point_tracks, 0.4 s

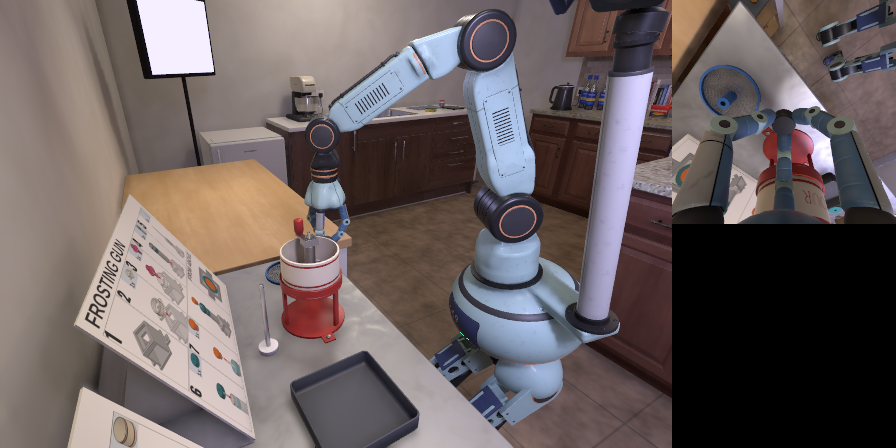R -23 35 854, 2 91 42, 71 28 -64, 22, tips 0 -19 146, 17 9 146, -16 10 146. Base. Camera 498, -2 -91 -42
0: (323.8, 190.6, 0.804)
1: (319.5, 234.7, 0.868)
2: (331.5, 240.1, 0.841)
3: (0.000, -0.019, 0.146)
4: (0.017, 0.009, 0.146)
5: (-0.016, 0.010, 0.146)
base: (0.000, 0.000, 0.000)

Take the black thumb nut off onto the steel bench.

0: (325.2, 223.9, 0.838)
1: (323.9, 264.4, 0.900)
2: (329.0, 269.4, 0.878)
3: (0.000, -0.008, 0.141)
4: (0.002, -0.001, 0.137)
5: (-0.001, 0.002, 0.138)
